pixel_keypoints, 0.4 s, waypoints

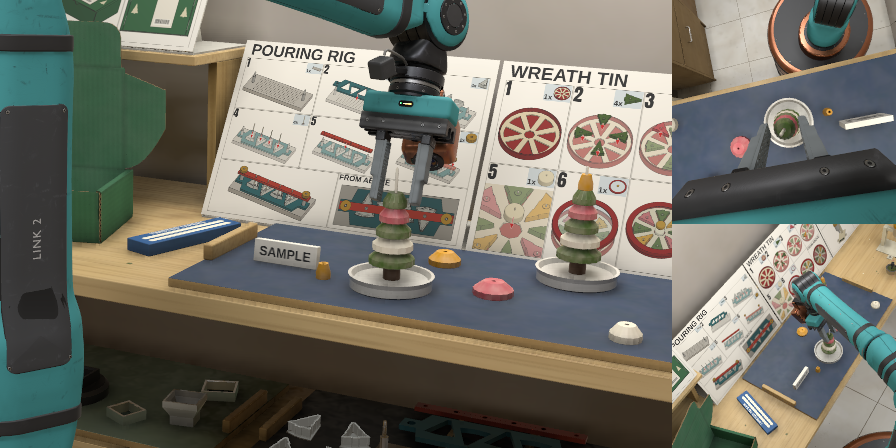R 74 -38 1370, -18 98 -12, -93 -13 34, 39. Camera 432, 4 -97 -25

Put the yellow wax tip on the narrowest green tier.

R576278495
